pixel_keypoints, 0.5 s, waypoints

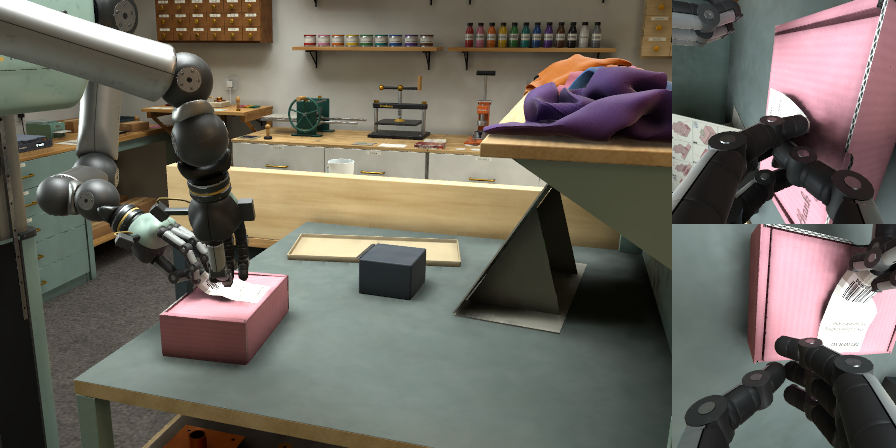R -168 78 1063, 7 83 55, 3 -55 83, 0, tips 0 -7 144, 23 3 146, 0 7 147, -23 6 146. L -233 83 1189, 83 54 -16, -48 83 28, 0, tips 0 0 143, 23 8 142, 0 -11 149, -23 6 141. Base. Camera 1352, 0 -96 -26

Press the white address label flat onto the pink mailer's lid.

R388472537396577525400567525t500503499i500500500m500497499r500500500 L313520501363585502369567501t500494497i500502498m500529485r500500500 B500500500
